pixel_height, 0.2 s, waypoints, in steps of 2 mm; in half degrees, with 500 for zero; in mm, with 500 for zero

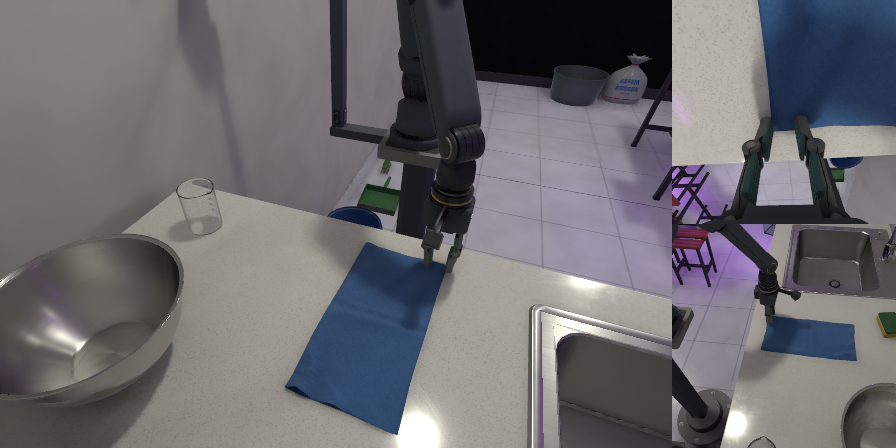R 180 481 486, 2 100 -1, -90 2 43, 26. Camera 1413, -1 63 77, 100 1 0

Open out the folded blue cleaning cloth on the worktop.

R438261463
